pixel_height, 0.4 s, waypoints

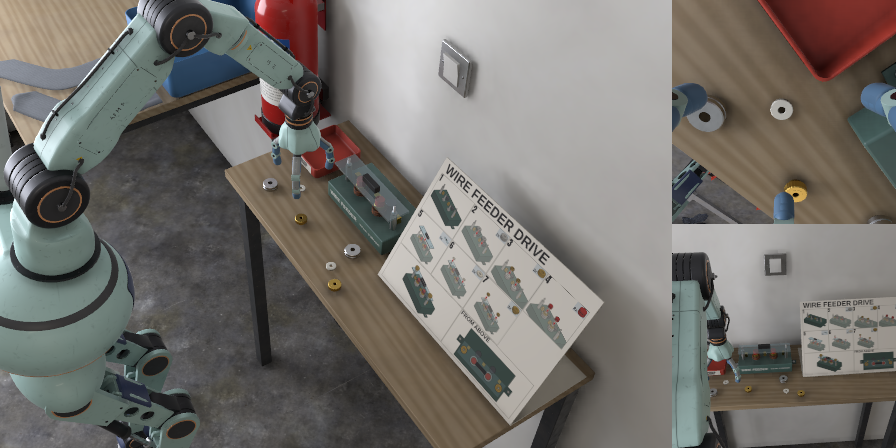R -71 1305 1369, 0 100 0, 80 0 -59, 119, tips 0 -67 147, 59 34 147, -59 34 147. Base. Camera 1361, 0 73 68, 100 -1 0

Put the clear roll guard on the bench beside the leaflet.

R307158105500471500471t500510500i484490500m516491500
